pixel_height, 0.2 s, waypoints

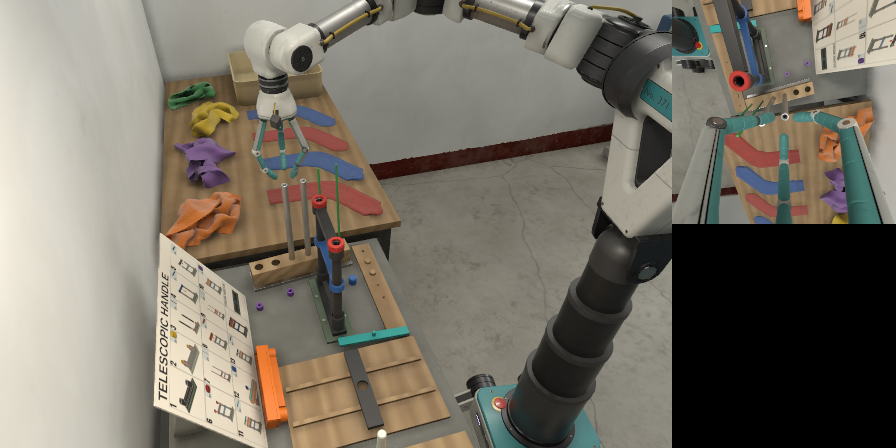R -131 613 905, 1 100 0, -91 1 42, 32, tips 0 -22 199, 19 11 199, -20 12 200. Base. Camera 951, -1 65 76, 100 2 0

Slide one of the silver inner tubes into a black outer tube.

R283173330500501500499t500500500i500500500m500500500 B500500500
